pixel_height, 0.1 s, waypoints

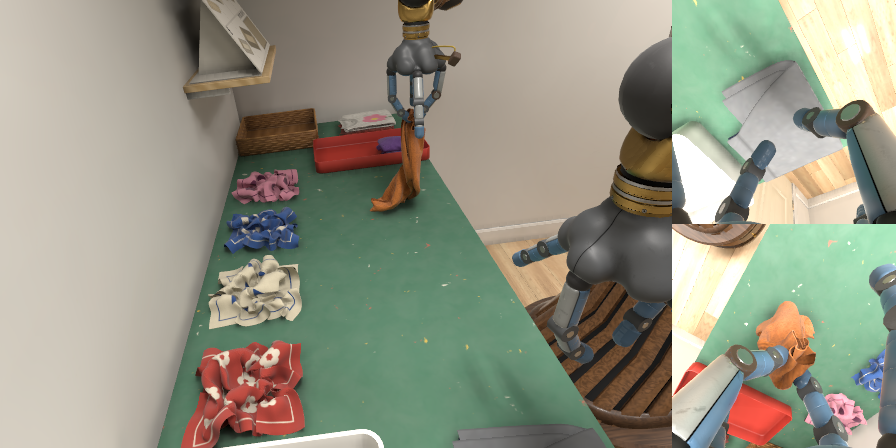R 160 371 1073, -1 100 0, -100 -1 9, 2, tips 0 -6 178, 116 0 177, 1 16 177, -116 0 177. L 261 405 357, 0 100 0, 95 0 31, 35, tips 0 27 179, 146 0 157, 0 -27 179, -146 0 158. Base. Camera 644, -5 52 85, 99 10 0

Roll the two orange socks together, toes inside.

R417093319500501500498t500519487i500500500m499473483r500500500 L603340238500501500501t500500500i500500500m500500500r500500500 B500500500
